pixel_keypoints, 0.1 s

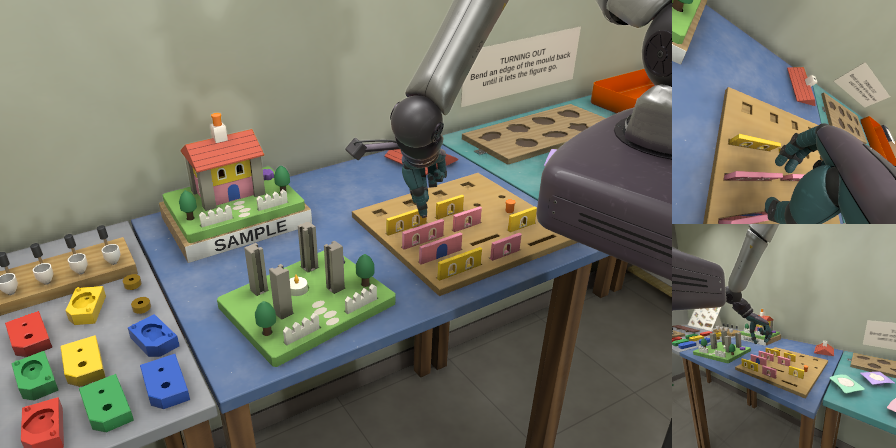R 155 -39 1143, 22 83 51, 3 -53 85, 36, tips 15 21 124, 23 72 126, 6 72 125, -10 40 66, -21 39 59. Base. Camera 671, -4 -85 -52

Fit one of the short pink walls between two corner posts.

R590378523606472527598452522t500500500i500500500m500500500r500500500l500500500 B500500500
